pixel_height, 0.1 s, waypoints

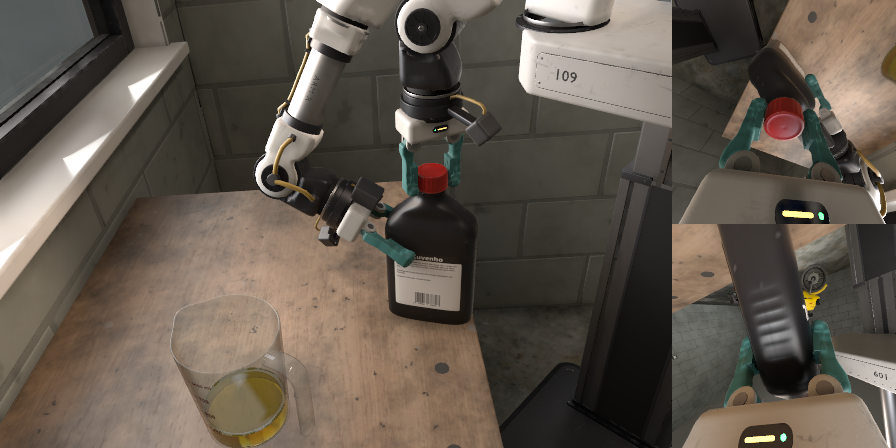R 55 458 620, 84 47 -28, 31 0 95, 57. L 84 361 612, 0 100 0, -96 0 -28, 37. Camera 579, -5 56 82, 100 9 0

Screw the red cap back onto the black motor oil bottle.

R408239120500498500490 L430180214500501500463
